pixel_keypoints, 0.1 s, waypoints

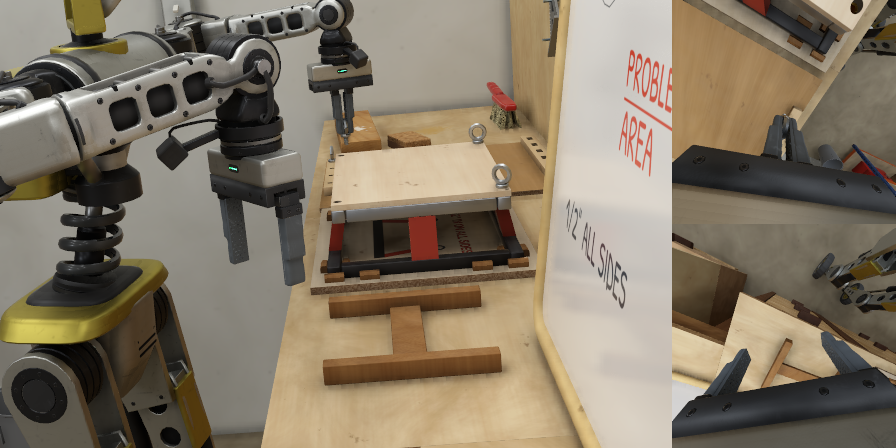R -75 40 1055, 9 96 28, -59 -17 79, 99. L 16 -180 1844, 10 95 29, -97 16 -18, 7. Base. Camera 492, -10 -95 -28

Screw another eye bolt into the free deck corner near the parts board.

R416390500460571500399538500 L498250438498354438509352438 B500500500
